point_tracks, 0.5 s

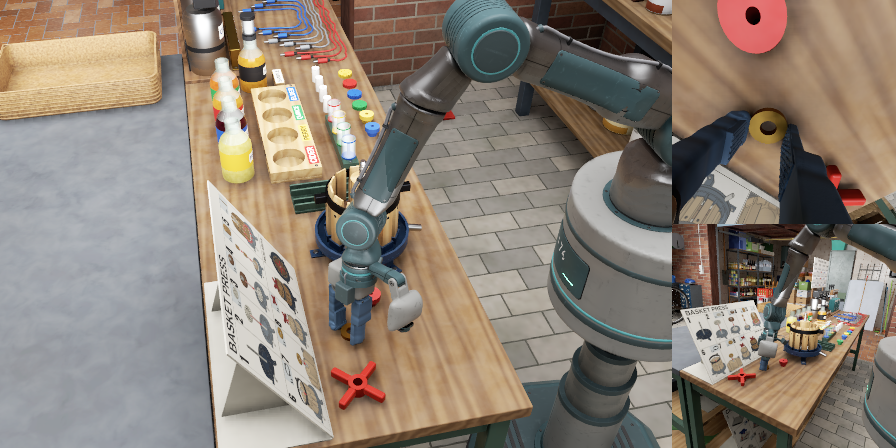R 37 214 1325, -3 87 49, 70 37 -61, 38. Camera 1034, -1 -76 -65
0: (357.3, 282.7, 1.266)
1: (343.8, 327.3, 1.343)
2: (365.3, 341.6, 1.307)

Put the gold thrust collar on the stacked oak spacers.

0: (358.0, 260.6, 1.247)
1: (347.1, 308.9, 1.320)
2: (363.6, 319.4, 1.293)
